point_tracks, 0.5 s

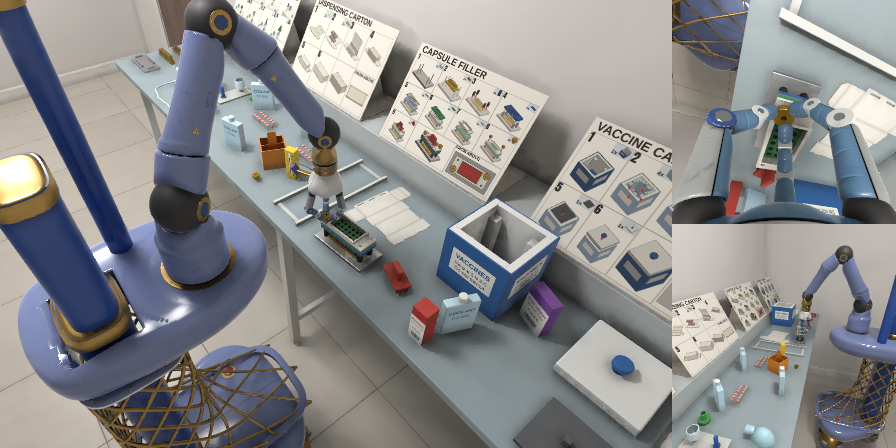R -25 -26 1200, 1 71 70, 87 -36 35, 17, tips 0 -17 144, 15 6 145, -13 9 145. Base. Camera 906, 0 -72 -69
0: (324.5, 177.7, 1.115)
1: (319.5, 215.6, 1.193)
2: (331.6, 210.7, 1.206)
3: (0.000, -0.017, 0.144)
4: (0.015, 0.006, 0.145)
5: (-0.013, 0.009, 0.145)
base: (0.000, 0.000, 0.000)

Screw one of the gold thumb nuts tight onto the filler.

0: (324.2, 179.1, 1.118)
1: (321.0, 214.1, 1.203)
2: (329.3, 214.5, 1.202)
3: (0.000, 0.005, 0.132)
4: (-0.017, -0.006, 0.123)
5: (0.016, -0.009, 0.122)
